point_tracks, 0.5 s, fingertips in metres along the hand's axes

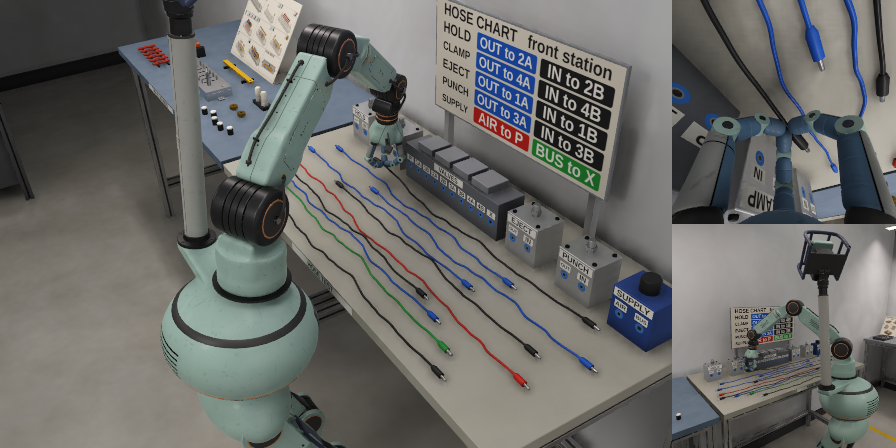R 135 -164 1948, 1 75 66, -87 -32 37, 2, tips 0 -7 134, 11 7 133, -5 3 133. Base. Camera 1004, -7 -83 -56
0: (385.3, 127.7, 1.869)
1: (387.0, 165.0, 1.944)
2: (380.1, 162.8, 1.952)
3 thumb: (0.000, -0.007, 0.134)
4 index: (0.011, 0.007, 0.133)
5 middle: (-0.005, 0.003, 0.133)
base: (0.000, 0.000, 0.000)

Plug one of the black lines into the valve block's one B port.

0: (384.7, 126.3, 1.860)
1: (386.4, 163.8, 1.935)
2: (380.2, 161.5, 1.944)
3 thumb: (0.000, 0.000, 0.129)
4 index: (0.002, 0.001, 0.127)
5 middle: (0.004, -0.002, 0.126)
